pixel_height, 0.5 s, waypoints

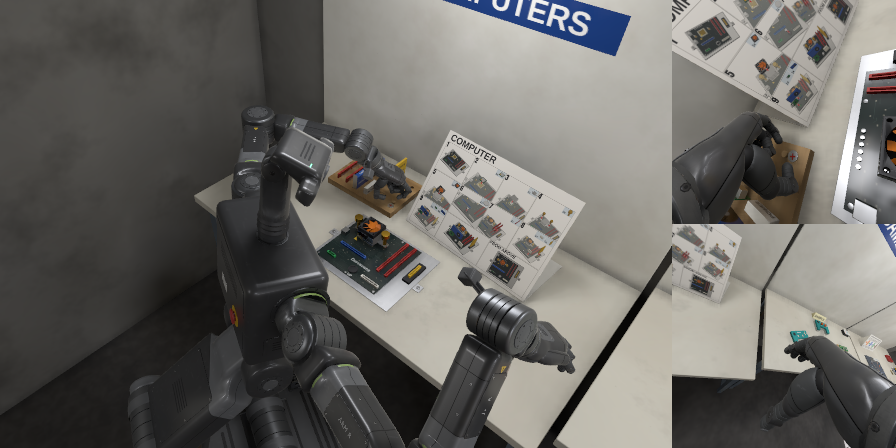R 317 776 473, 0 100 0, 93 0 37, 96, tips 15 -12 123, 21 106 124, 4 106 125, -13 107 122, -28 104 102. L 175 1063 1220, 0 100 0, -100 0 -5, 19, tips 17 -23 107, 17 -71 108, 6 -43 74, -10 -40 66, -22 -39 60. Base. Camera 1110, 0 69 72, 100 -1 0

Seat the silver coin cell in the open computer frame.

R521364334500500500500 L390199043500500500501t500500500i500500500m500500500r500501499l500500500 B500500500
